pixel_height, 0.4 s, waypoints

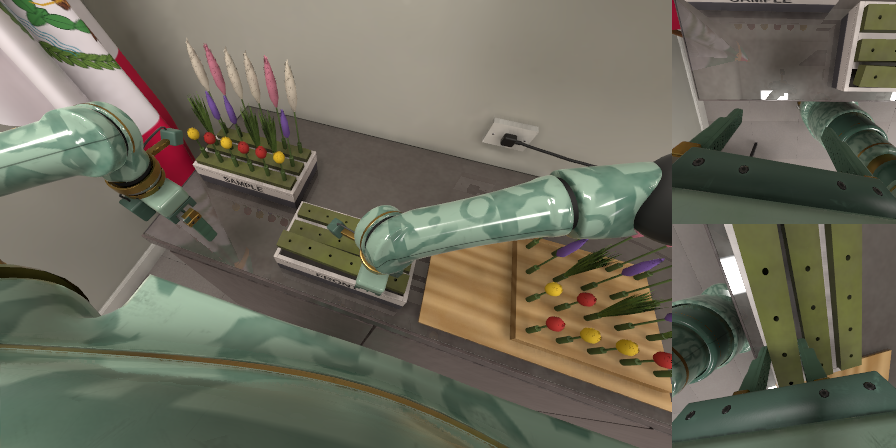R 74 529 195, 1 99 15, 34 -15 93, 38. L -284 437 264, 3 100 6, 85 0 -53, 110. Base. Camera 640, 0 86 50, 100 0 0

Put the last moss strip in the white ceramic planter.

R371271105501497502492 L186218203 B500500500
